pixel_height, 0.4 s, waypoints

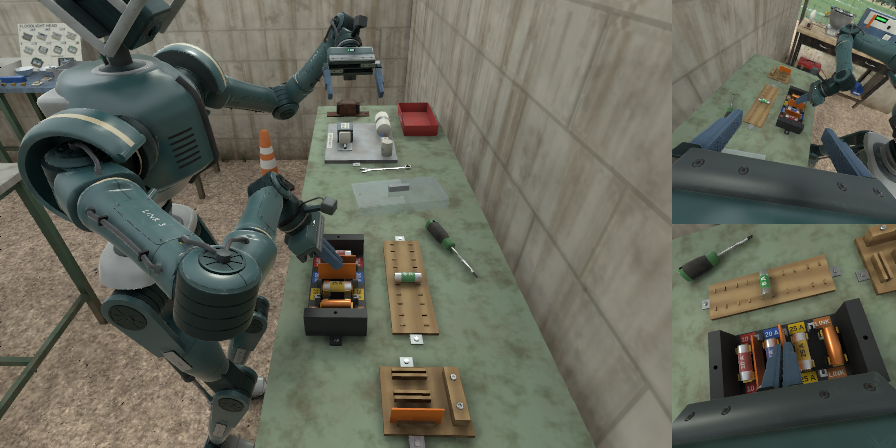R -12 540 579, 57 82 -1, -3 0 -100, 2. L 40 293 898, 9 50 -86, -99 -3 -13, 110. Camera 623, -1 61 80, 100 2 0

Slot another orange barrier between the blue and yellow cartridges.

R334261081500500500498 L355091330
